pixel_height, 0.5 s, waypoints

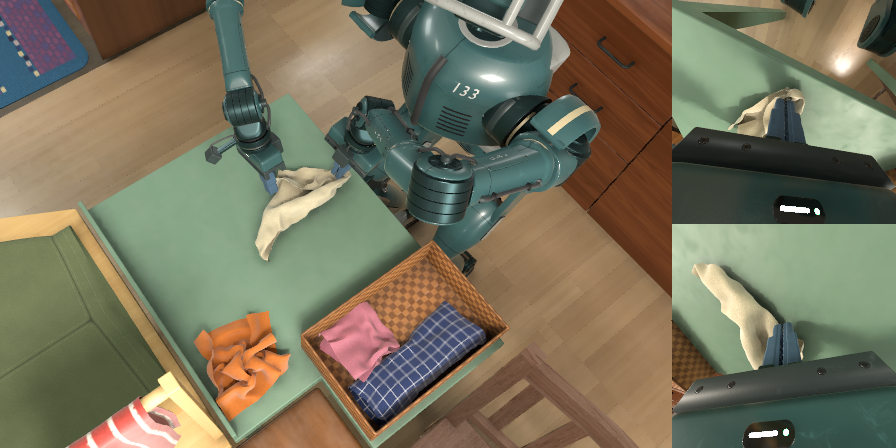R -84 1183 628, 20 94 -27, -56 34 75, 2. L 56 1181 667, -27 96 -2, 70 18 -69, 2. Base. Camera 1212, 4 91 42, 100 -4 0

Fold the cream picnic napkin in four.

R265174082502503501503 L339175043504493496498
